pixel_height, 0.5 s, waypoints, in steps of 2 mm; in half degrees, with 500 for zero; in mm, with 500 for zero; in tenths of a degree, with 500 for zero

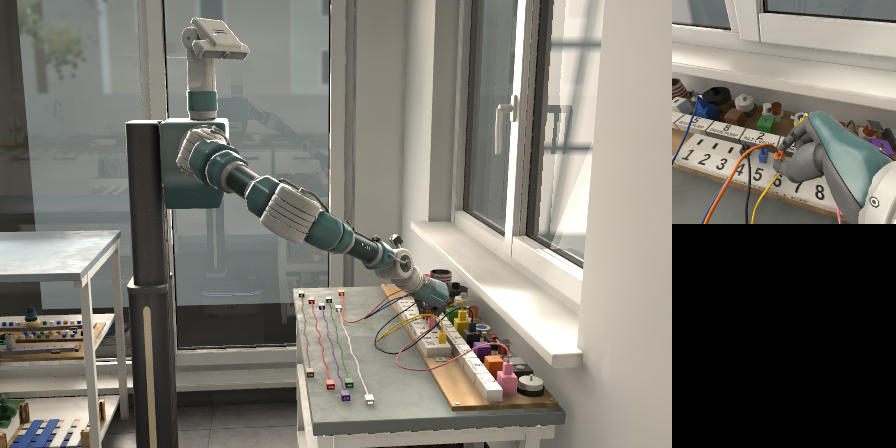R 238 561 1666, 0 84 55, 100 -3 4, 5, tips 14 33 125, 16 59 126, 7 45 62, -10 43 56, -22 42 51. Base. Camera 1434, 0 20 98, 100 -1 0

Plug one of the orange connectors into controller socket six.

R428311434478500499495t504529488i505471487m500499500r500500500l501499501 B500500500
